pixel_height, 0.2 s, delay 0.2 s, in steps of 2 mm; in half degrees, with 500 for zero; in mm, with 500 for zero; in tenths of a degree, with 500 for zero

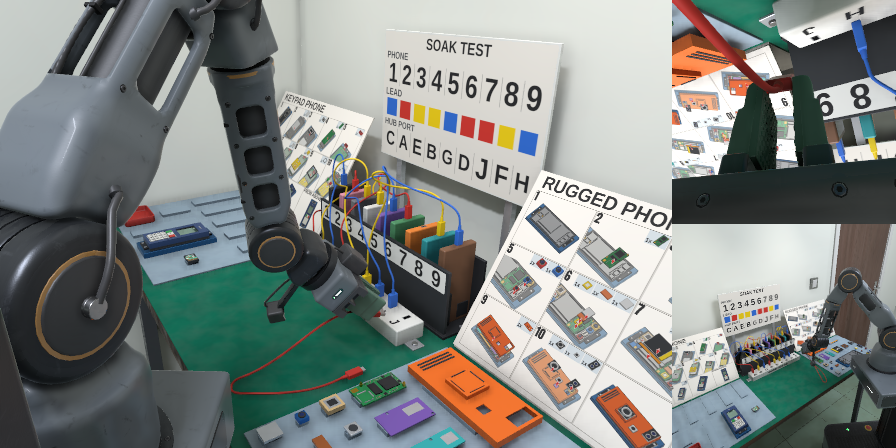R 48 413 673, 68 68 27, -27 -10 96, 15. Base. Camera 1307, 0 39 92, 100 0 0

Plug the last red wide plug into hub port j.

R372279462505526524485 B500500500
